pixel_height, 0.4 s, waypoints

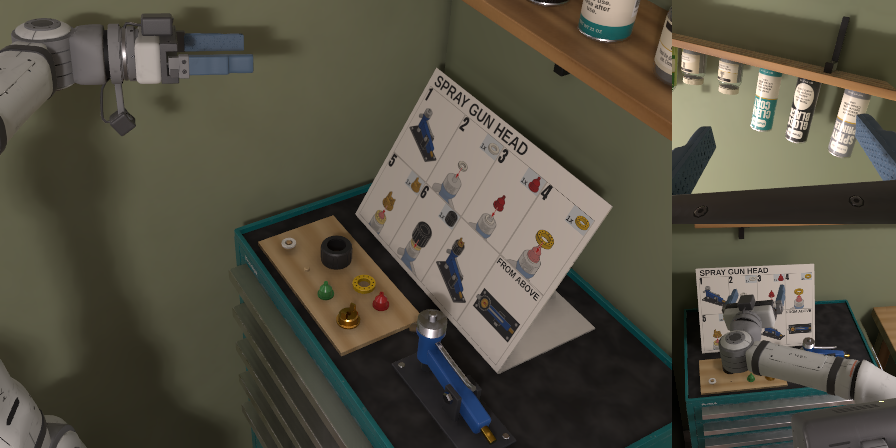R -113 505 920, 98 7 18, -19 28 94, 110. Camera 980, 1 65 76, 100 -1 0

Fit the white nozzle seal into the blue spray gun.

R239055468502500503500
